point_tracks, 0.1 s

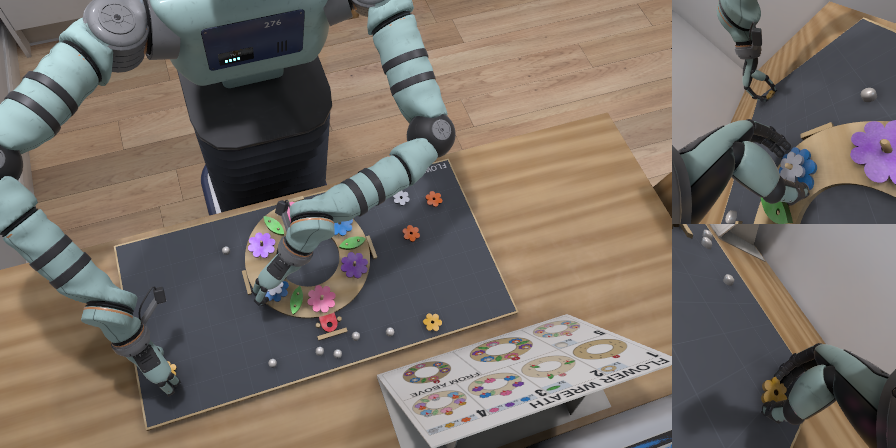R -318 281 1064, -5 41 91, 54 78 -32, 27, tips 13 16 105, 20 56 105, 5 56 105. L -125 124 1125, -5 41 91, 67 -66 34, 45, tips 13 -10 105, 20 -68 106, 5 -68 105. Base. Camera 1128, 5 -41 -91
0: (150.3, 360.2, 0.955)
1: (160.7, 361.4, 1.071)
2: (171.9, 382.9, 1.056)
3: (0.013, 0.016, 0.105)
4: (0.020, 0.056, 0.105)
5: (0.005, 0.056, 0.105)
10: (268.8, 264.3, 1.015)
11: (283.8, 273.7, 1.136)
12: (260.7, 296.7, 1.114)
13: (0.013, -0.010, 0.105)
14: (0.020, -0.068, 0.106)
15: (0.005, -0.068, 0.105)
base: (0.000, 0.000, 0.000)

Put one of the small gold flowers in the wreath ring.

0: (149.1, 358.2, 0.939)
1: (161.7, 363.1, 1.053)
2: (169.4, 378.1, 1.043)
3: (0.014, 0.034, 0.100)
4: (0.019, 0.047, 0.103)
5: (0.005, 0.048, 0.102)
10: (270.4, 262.1, 1.000)
11: (285.3, 271.7, 1.120)
12: (262.1, 295.2, 1.098)
14: (0.020, -0.069, 0.106)
